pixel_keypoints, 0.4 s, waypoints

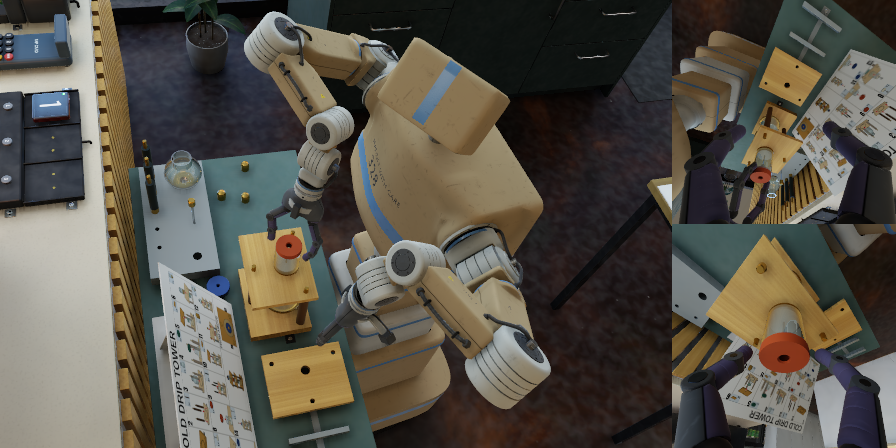R -102 46 1399, -29 75 60, 85 49 -19, 73, tips 0 -45 146, 0 44 147. L 11 191 1225, -25 42 87, -71 53 -46, 90, tips 0 54 146, 0 -53 147. Base. Camera 1436, 13 -54 -83

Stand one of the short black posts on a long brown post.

R468460490436509490470538491t500500500i500500500 L522618500483675499526620501t500500500i500500500 B500500500
